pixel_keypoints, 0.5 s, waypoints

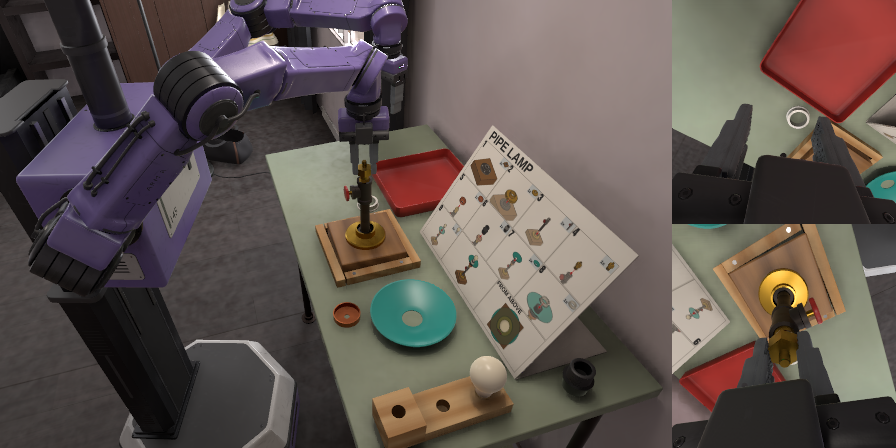R 58 -119 984, 5 76 65, -100 3 5, 26. L 125 -302 1198, 5 76 65, 65 47 -60, 59. Base. Camera 1545, -5 -76 -65

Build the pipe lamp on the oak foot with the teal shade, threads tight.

R526333500537403517516422483 L549248500 B500500500
